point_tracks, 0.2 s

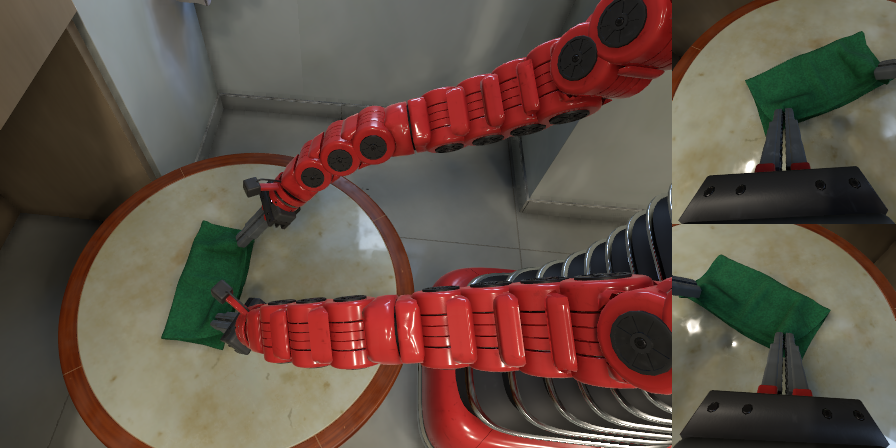R -183 29 922, -64 56 53, -30 -82 50, 3. L -207 174 835, -58 11 80, 48 -75 46, 3. Camera 1264, 1 -52 -86
0: (276.9, 202.5, 0.858)
1: (243.4, 242.8, 0.916)
2: (241.1, 233.0, 0.928)
10: (248.1, 324.7, 0.738)
11: (222.7, 315.1, 0.840)
12: (214.9, 326.2, 0.829)

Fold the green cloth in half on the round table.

0: (275.6, 210.9, 0.866)
1: (242.5, 249.8, 0.925)
2: (240.3, 240.4, 0.936)
10: (249.7, 322.4, 0.756)
11: (224.6, 313.3, 0.858)
12: (217.2, 323.7, 0.847)
